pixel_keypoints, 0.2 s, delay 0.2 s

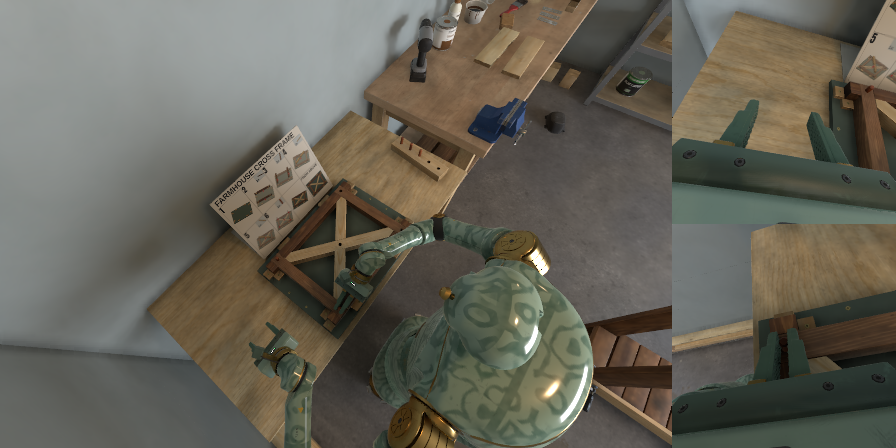R 12 275 980, -47 84 26, -78 -53 32, 10. L -217 328 874, -61 -18 77, 61 -72 32, 60. Base. Camera 1912, -5 -45 -89

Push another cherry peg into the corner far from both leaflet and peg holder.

R521581503505627505500621502 L445697500 B500500500
